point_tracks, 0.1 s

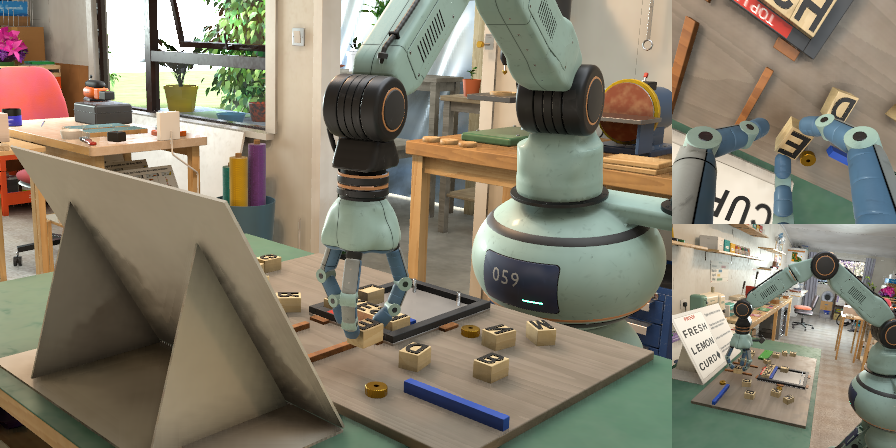R 27 113 1003, -2 97 23, 73 18 -67, 37, tips 0 -25 145, 23 12 146, -26 13 146. Base. Camera 412, 2 -97 -23
0: (360.8, 219.7, 0.975)
1: (340.2, 311.6, 1.022)
2: (375.9, 323.7, 0.984)
3: (0.000, -0.025, 0.145)
4: (0.023, 0.012, 0.146)
5: (-0.026, 0.013, 0.146)
base: (0.000, 0.000, 0.000)

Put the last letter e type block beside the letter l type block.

0: (365.1, 210.7, 0.990)
1: (353.6, 302.0, 1.036)
2: (370.6, 312.8, 0.999)
4: (0.019, 0.012, 0.145)
5: (-0.022, 0.013, 0.145)
